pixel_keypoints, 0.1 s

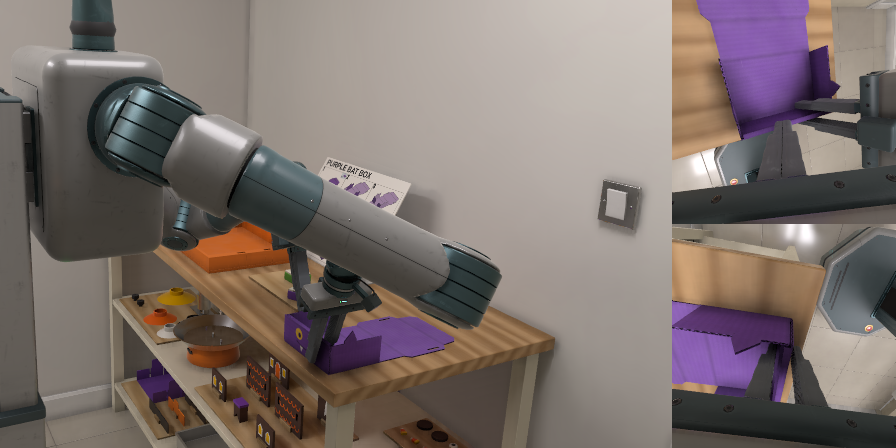R -34 252 1378, -24 83 51, -84 9 -54, 22. L -63 162 1421, 14 99 -7, 50 -13 -85, 0. Base. Camera 1482, 6 -97 -25

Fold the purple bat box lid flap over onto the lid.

R497616498487684495477687503 L470520503477608499472608510 B500500500
